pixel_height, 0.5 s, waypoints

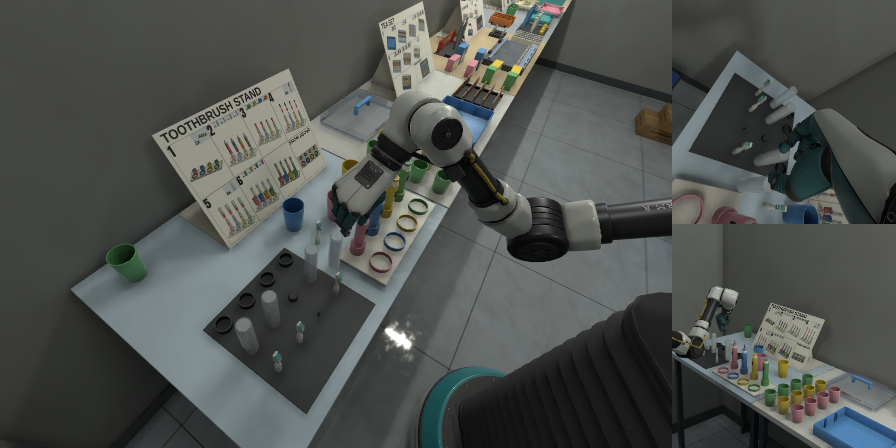R 70 451 383, -8 99 8, -71 0 -71, 15, tips 15 25 124, 15 67 125, 6 43 74, -9 40 66, -21 39 59. Base. Camera 643, 6 76 65, 100 -8 0

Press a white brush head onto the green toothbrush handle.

R339263122506480508500t500500500i500501500m500500500r499500500l500500500 B500500500
